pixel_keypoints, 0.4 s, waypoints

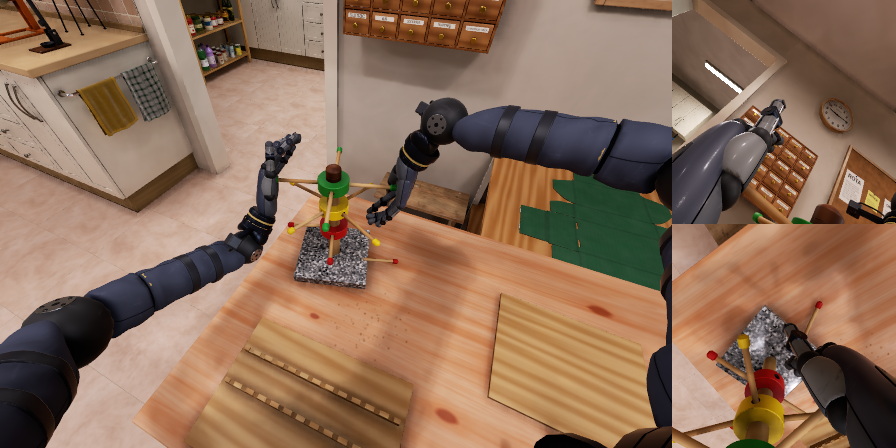R 55 -64 631, -88 24 40, 46 64 62, 0, tips 56 104 75, 21 106 124, 4 106 125, -12 107 121, -29 104 102. L -62 -120 595, 91 -39 -11, 40 92 5, 0, tips 56 -104 75, 21 -106 124, 4 -106 126, -12 -107 122, -32 -102 104. Base. Head -10 47. Camera 640, 0 -68 -73

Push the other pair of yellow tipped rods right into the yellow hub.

R613458456552466481555475481t500500500i500500500m500500500r500499500l500500501 L405439533458414542455401549t500500500i499500500m500500500r500500500l500499500 B500500500
